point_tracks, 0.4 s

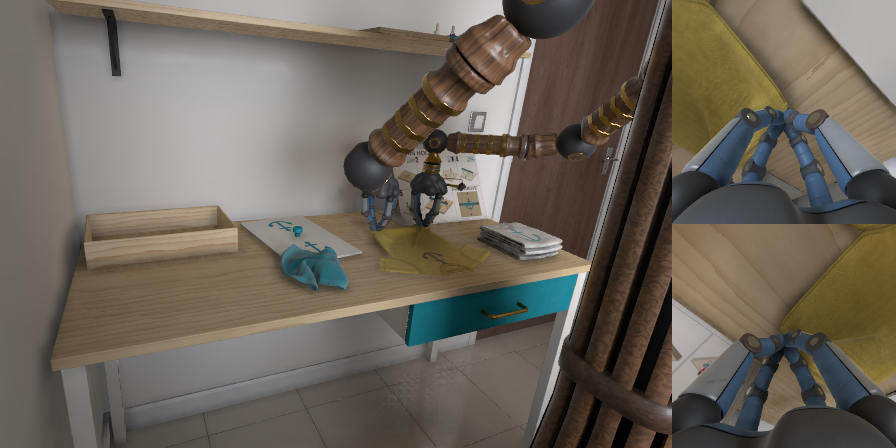R 311 -10 1499, -7 94 34, -89 9 -44, 1, tips 0 -9 179, 11 -2 179, 0 12 179, -12 1 181. L 137 5 1412, -7 94 34, -89 9 -44, 2, tips 0 10 180, 10 -1 178, 2 -11 178, -12 -1 180. Base. Camera 498, 7 -95 -32
0: (427.3, 187.6, 1.459)
1: (424.7, 220.0, 1.504)
2: (420.0, 220.5, 1.495)
3: (0.000, -0.009, 0.179)
4: (0.011, -0.002, 0.179)
5: (0.000, 0.012, 0.179)
6: (-0.012, 0.001, 0.181)
10: (379.6, 190.0, 1.371)
11: (373.0, 224.8, 1.407)
12: (378.4, 224.2, 1.417)
13: (0.000, 0.010, 0.180)
14: (0.010, -0.001, 0.178)
15: (0.002, -0.011, 0.178)
16: (-0.012, -0.001, 0.180)
base: (0.000, 0.000, 0.000)

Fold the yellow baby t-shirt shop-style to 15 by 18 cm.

0: (430.4, 179.4, 1.442)
1: (426.5, 211.7, 1.493)
2: (421.9, 212.1, 1.485)
3: (0.000, 0.018, 0.159)
4: (-0.028, 0.000, 0.149)
5: (0.000, -0.026, 0.149)
6: (0.030, 0.000, 0.147)
10: (382.2, 181.0, 1.356)
11: (374.4, 215.6, 1.398)
12: (379.6, 215.2, 1.407)
13: (0.000, -0.019, 0.159)
14: (-0.026, 0.000, 0.150)
15: (0.000, 0.026, 0.149)
16: (0.029, 0.000, 0.148)
